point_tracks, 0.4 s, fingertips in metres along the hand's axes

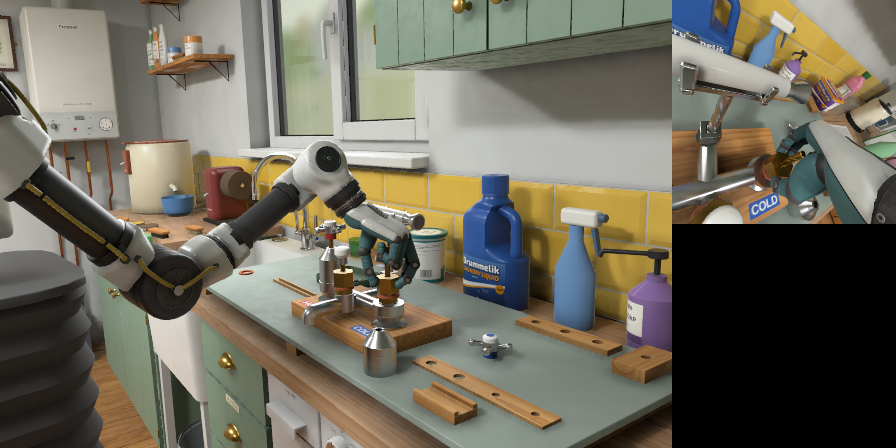R 88 94 970, 4 98 18, 99 -1 -15, 27, tips 14 24 124, 24 67 125, 6 66 125, -10 41 57, -22 42 52. Base. Camera 416, -4 -98 -18
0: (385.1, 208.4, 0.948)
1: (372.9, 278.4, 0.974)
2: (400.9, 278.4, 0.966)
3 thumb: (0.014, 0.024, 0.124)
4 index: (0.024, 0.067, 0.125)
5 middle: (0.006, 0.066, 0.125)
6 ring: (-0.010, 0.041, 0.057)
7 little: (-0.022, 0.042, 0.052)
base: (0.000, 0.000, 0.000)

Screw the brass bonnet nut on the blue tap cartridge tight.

0: (385.0, 208.2, 0.949)
1: (381.6, 276.1, 0.984)
2: (392.4, 280.3, 0.957)
3 thumb: (0.017, 0.046, 0.118)
4 index: (0.022, 0.056, 0.122)
5 middle: (0.006, 0.057, 0.121)
6 ring: (-0.010, 0.042, 0.056)
7 little: (-0.022, 0.041, 0.052)
